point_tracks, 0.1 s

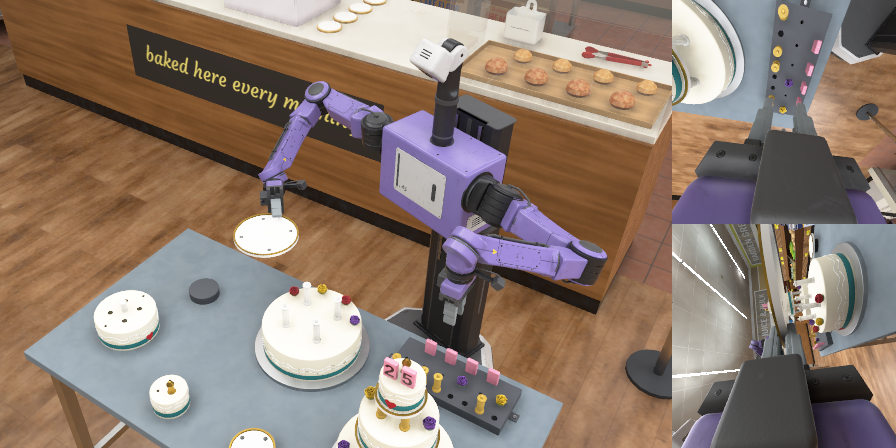R -174 -21 2079, 12 62 -78, -1 78 62, 11. L 279 213 1673, -1 79 62, 55 -51 66, 32. Base. Camera 2202, 1 -79 -62
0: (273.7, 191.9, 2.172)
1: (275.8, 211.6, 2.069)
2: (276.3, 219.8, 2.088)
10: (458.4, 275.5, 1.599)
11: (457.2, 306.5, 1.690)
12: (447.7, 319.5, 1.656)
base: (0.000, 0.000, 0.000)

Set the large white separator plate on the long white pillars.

0: (290.4, 199.4, 2.140)
1: (293.8, 221.0, 2.040)
2: (294.0, 226.4, 2.053)
10: (458.4, 275.6, 1.599)
11: (457.1, 306.6, 1.690)
12: (447.6, 319.6, 1.656)
